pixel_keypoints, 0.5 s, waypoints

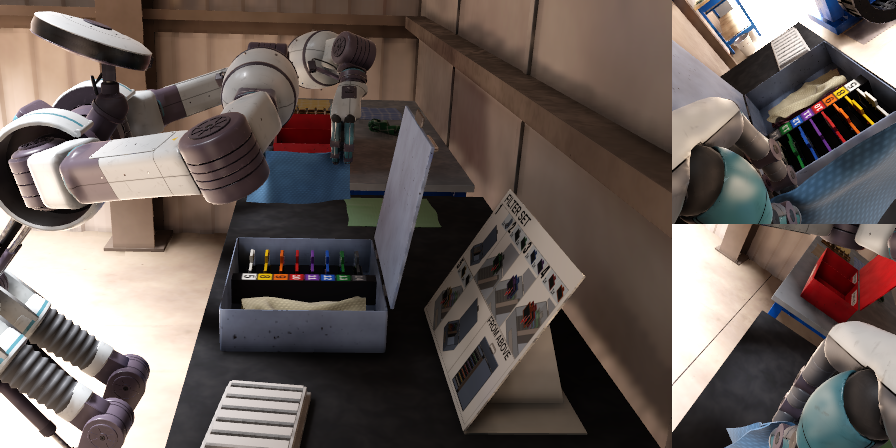R -172 -164 1750, -2 94 33, -4 -33 94, 0, tips 22 53 151, 25 71 155, 6 63 152. L 12 -159 1759, -5 94 34, -1 -34 94, 0, tips 24 -51 152, 33 -68 154, 6 -69 152. Base. Camera 1535, 3 -94 -34

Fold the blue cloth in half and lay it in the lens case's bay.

R425326453425409453425406454t503527488i503476490m501496498 L511330452508409454508412453t502472487i496520491m500505498
